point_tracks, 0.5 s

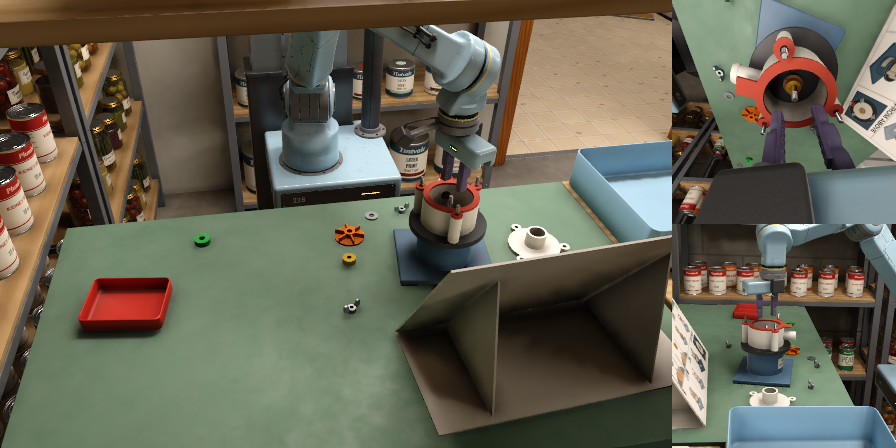R 191 -84 1008, -1 79 61, 50 53 -68, 28. Base. Camera 721, 1 -79 -61
0: (457.9, 108.9, 0.935)
1: (439.2, 166.8, 1.024)
2: (457.0, 180.3, 0.991)
base: (0.000, 0.000, 0.000)

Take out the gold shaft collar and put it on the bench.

0: (455.7, 121.3, 0.948)
1: (437.6, 177.4, 1.038)
2: (455.1, 191.1, 1.005)
